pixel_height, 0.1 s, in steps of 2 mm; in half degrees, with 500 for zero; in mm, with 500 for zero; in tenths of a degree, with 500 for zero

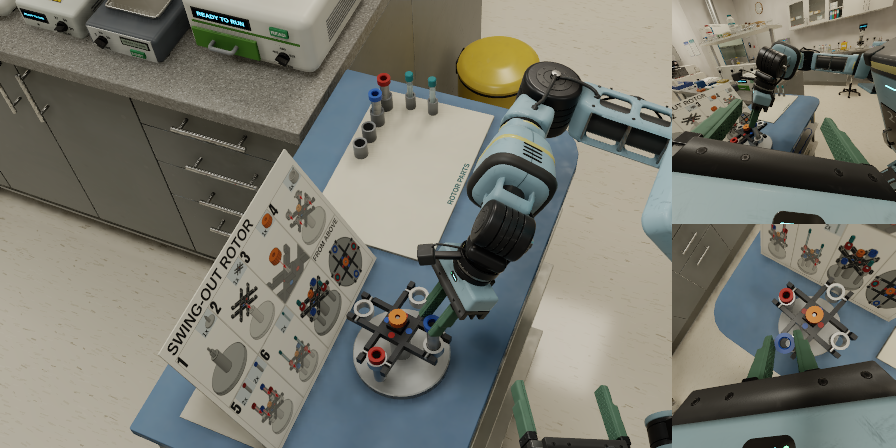R 16 1208 678, -50 84 -18, -33 1 94, 27. L 172 1070 482, -10 7 99, 93 37 7, 110. Base. Camera 2296, -9 81 58, 99 11 0

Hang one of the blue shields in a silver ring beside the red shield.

R432323537500500500492 B500500500
